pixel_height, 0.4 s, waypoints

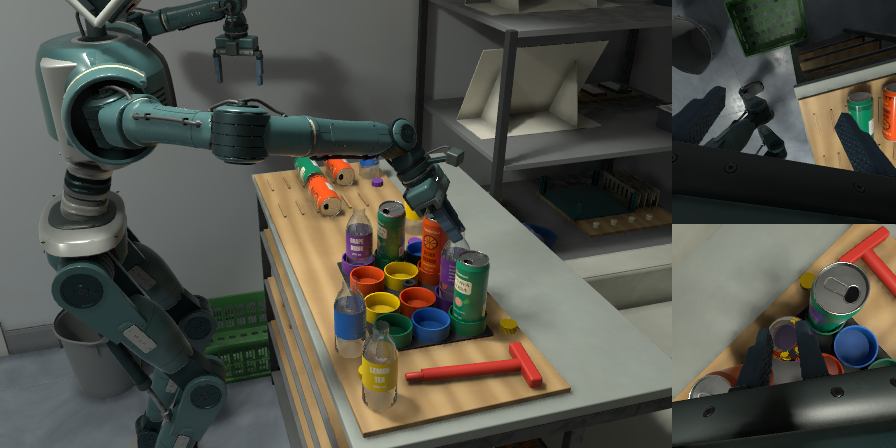R 213 584 1082, 55 82 -16, -29 1 -96, 24. L -281 503 1858, -1 100 0, 97 0 -25, 110. Base. Camera 763, -1 46 89, 100 2 0

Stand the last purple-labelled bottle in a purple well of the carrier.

R455239161500500500497 L239079259
